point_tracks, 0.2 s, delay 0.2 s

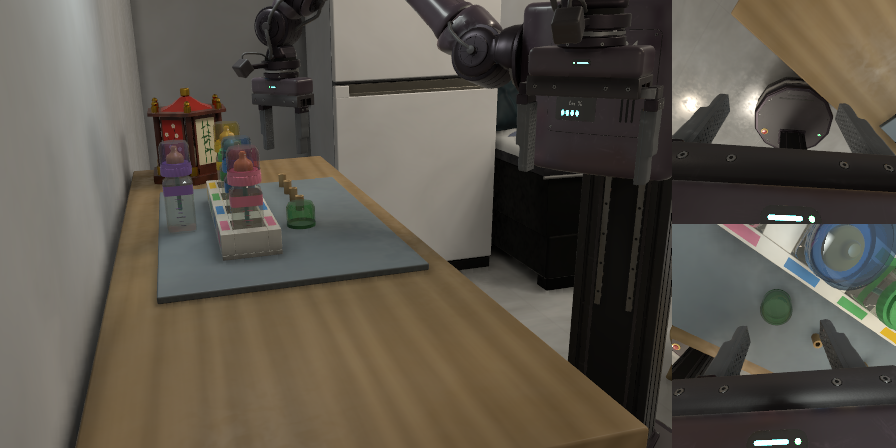R -94 -146 1191, 3 95 30, -78 -16 60, 72. L 258 -62 683, 4 95 30, -77 -16 61, 110. Base. Camera 384, -3 -95 -30
0: (280.5, 77.1, 1.156)
1: (302.9, 146.1, 1.164)
2: (266.1, 141.6, 1.219)
10: (589.7, 46.3, 0.647)
11: (521.8, 157.9, 0.723)
12: (646.2, 171.3, 0.643)
base: (0.000, 0.000, 0.000)

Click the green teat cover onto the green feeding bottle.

0: (294.8, 115.6, 1.180)
1: (316.8, 182.8, 1.188)
2: (280.5, 176.8, 1.244)
10: (589.9, 46.4, 0.647)
11: (521.8, 158.0, 0.722)
12: (646.3, 171.6, 0.643)
